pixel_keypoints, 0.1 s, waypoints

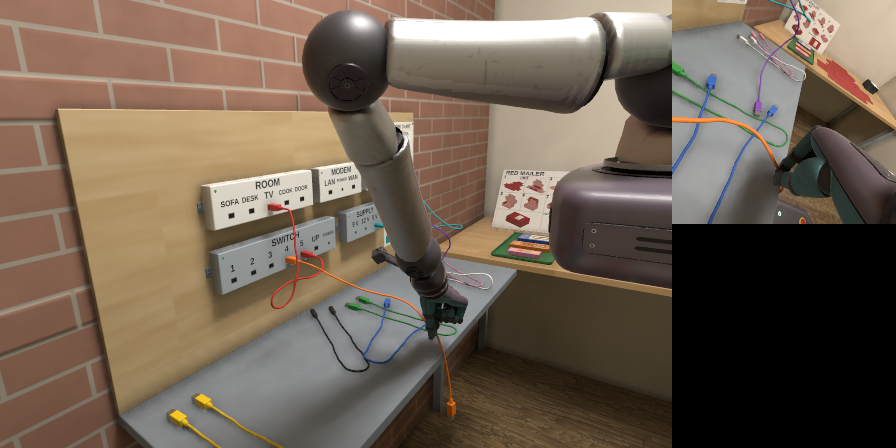R 202 222 806, -2 95 30, 69 -20 69, 0, tips 16 42 125, 17 52 126, 6 44 66, -9 41 58, -21 39 53. Base. Camera 1278, -4 -97 -24

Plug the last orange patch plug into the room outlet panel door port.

R592531478585618471594612473t502527489i505474488m500501497r499501499l500501499 B500500500
